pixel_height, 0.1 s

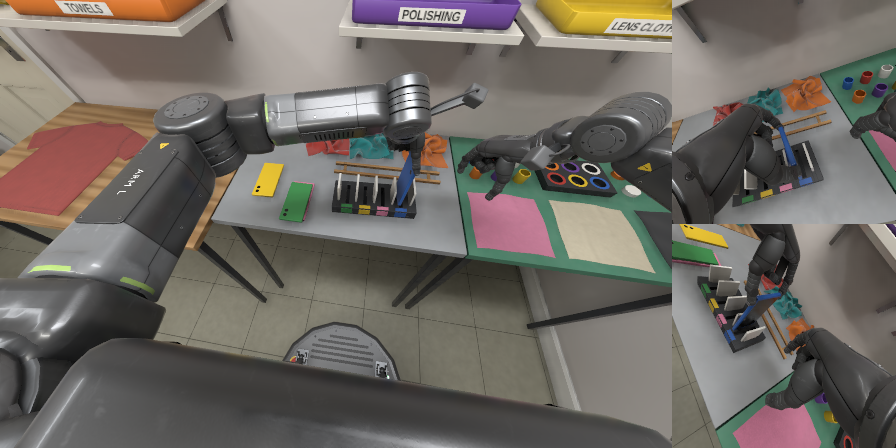R 313 384 353, 0 100 0, -43 0 90, 50, tips 15 2 125, 15 91 126, 7 44 74, -10 41 66, -21 39 60. L 183 375 419, 33 94 -5, -3 -4 -100, 43, tips 15 -8 124, 14 -87 125, 6 -45 62, -10 -43 56, -22 -42 51. Base. Head 8 54. Camera 555, -1 85 53, 100 1 0

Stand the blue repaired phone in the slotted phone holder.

R474180171500500500501t500500500i500500500m500500500r500500500l500500500 L412158179501502498485t501472496i503528496m500500500r500500500l500500500 B500500500 E500500
